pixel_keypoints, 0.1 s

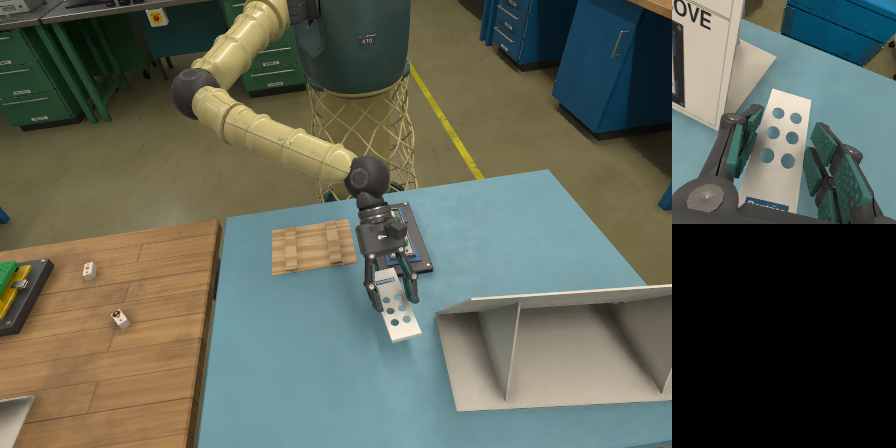R 110 138 763, 22 98 -1, -97 22 -9, 55. Base. Camera 713, -10 -72 -69

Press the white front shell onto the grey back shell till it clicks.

R543513499573599499540612500 B500500500
